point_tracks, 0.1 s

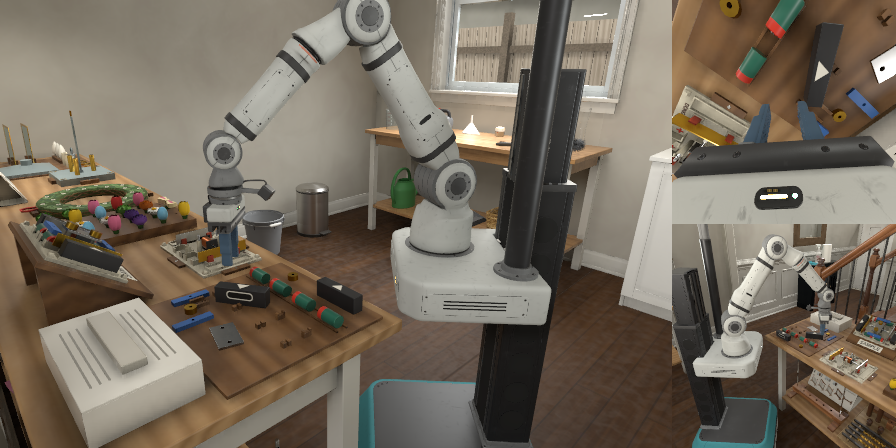R -223 67 953, -1 94 34, -6 34 -94, 35. Base. Camera 459, 0 -94 -33
0: (225.2, 200.1, 0.913)
1: (232.9, 249.5, 0.979)
2: (225.6, 259.9, 0.928)
base: (0.000, 0.000, 0.000)

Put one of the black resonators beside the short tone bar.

0: (233.5, 208.8, 0.871)
1: (242.9, 260.3, 0.936)
2: (232.1, 271.4, 0.885)
